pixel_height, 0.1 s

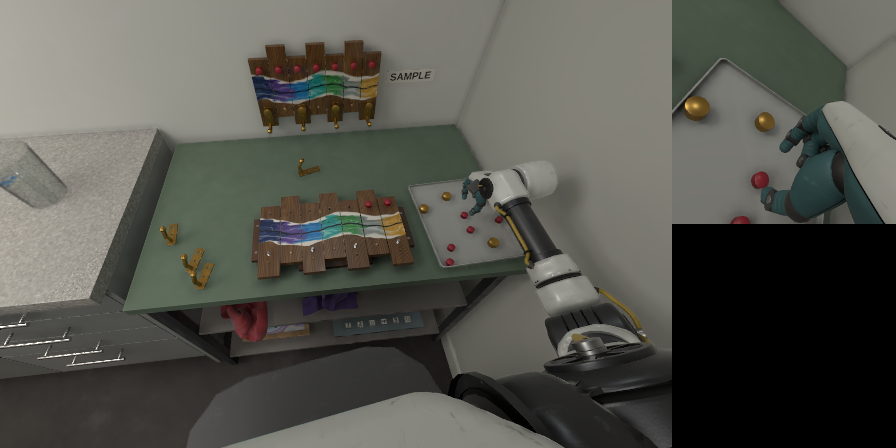R 370 625 523, 0 100 1, -11 -1 99, 25, tips 15 19 125, 16 75 126, 6 43 74, -10 40 66, -22 39 59. Base. Head -14 54. Camera 685, 0 81 59, 100 0 0

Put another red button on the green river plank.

R468205051500500500494t500506500i500495500m500500500r500500500l500500500 B500500500 E499500
